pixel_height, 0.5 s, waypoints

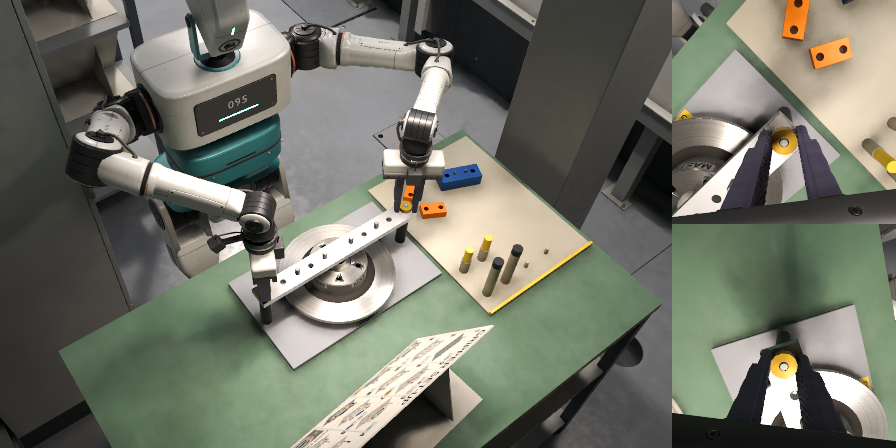R -109 1269 804, 0 100 0, -18 0 98, 28. L 204 1270 1037, 0 100 0, 100 0 1, 29. Base. Camera 1414, 3 79 61, 100 -3 0

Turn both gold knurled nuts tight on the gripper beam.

R263287146500500500514 L405205146500500500516 B500500500
